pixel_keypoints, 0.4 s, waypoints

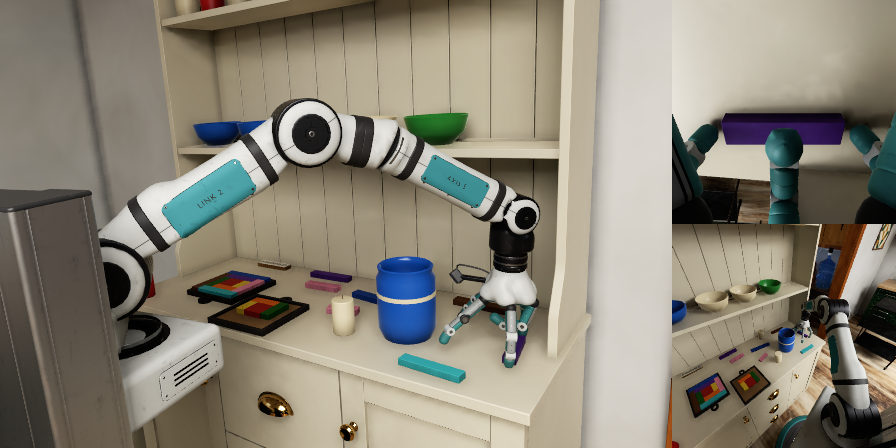R 319 224 1027, 2 97 26, 99 -5 13, 122, tips 0 -119 127, 111 -37 130, 40 54 147, 13 -17 93, -64 -21 147. Base. Camera 489, -6 -97 -23

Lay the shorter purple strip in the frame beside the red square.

R670586500632679500700670500t500500501i500499500m495494500r500500500l510503500 B500500500
